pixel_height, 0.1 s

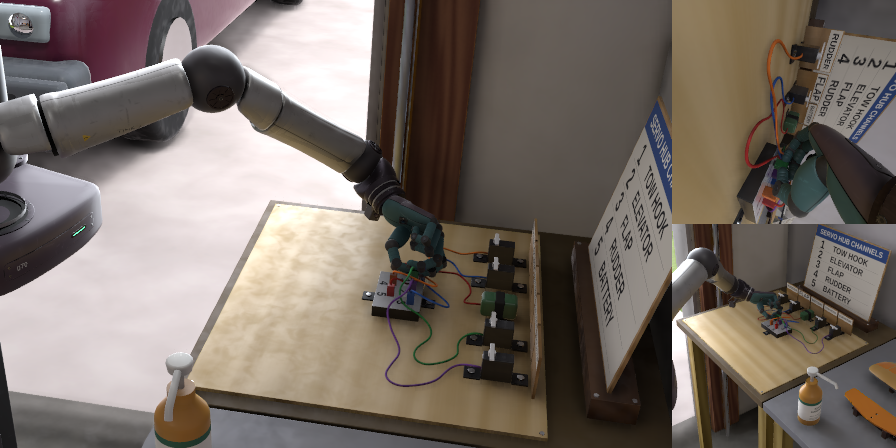R 163 799 1278, -11 50 -86, 99 2 -12, 0, tips 18 34 107, 18 57 109, 6 38 101, -9 41 57, -21 40 51. Camera 833, 2 48 88, 100 -4 0

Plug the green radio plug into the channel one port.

R413281023500500501500t502519488i504482487m500500500r500500500l500500500
